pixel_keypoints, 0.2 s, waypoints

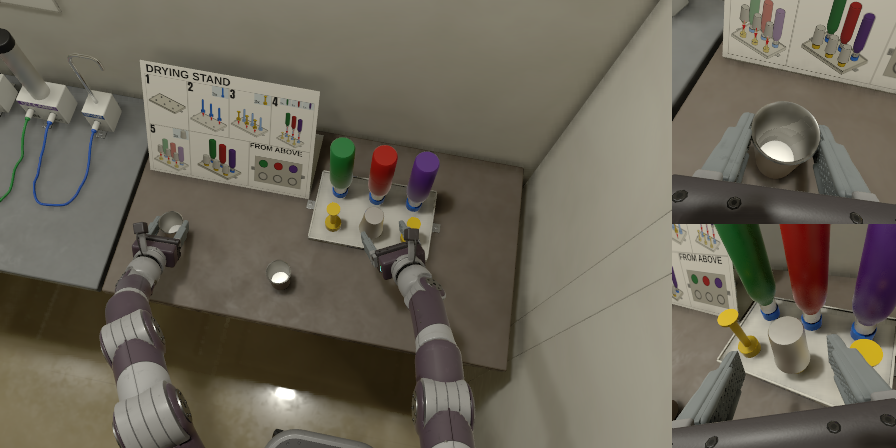R 108 22 1327, -29 -54 79, 95 -28 16, 80. L -394 4 1417, 12 -58 81, 99 15 -4, 57. Base. Camera 2193, 2 -37 -93

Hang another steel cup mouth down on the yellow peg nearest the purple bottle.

R564564488521522485562512494 L318543476351499477324495480 B500500500
